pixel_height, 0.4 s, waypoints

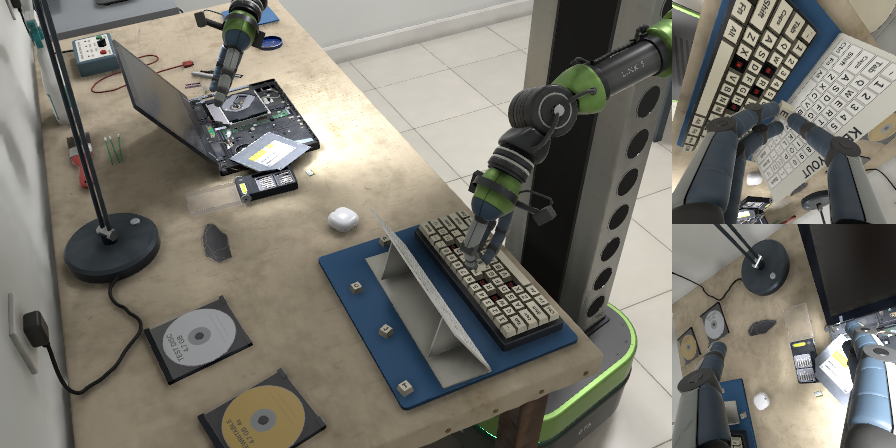R -264 601 1117, -42 83 -38, -18 33 93, 126, tips 0 -75 146, 12 74 147, -12 74 147. L 163 709 745, -21 97 -8, -62 -19 -76, 5, tips 0 12 145, 12 -13 147, -12 -7 146. Base. Camera 824, -5 64 76, 100 7 0

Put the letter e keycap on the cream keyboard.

R219091222 L493274080507512475497t500498499i500502500m500499500 B500500500
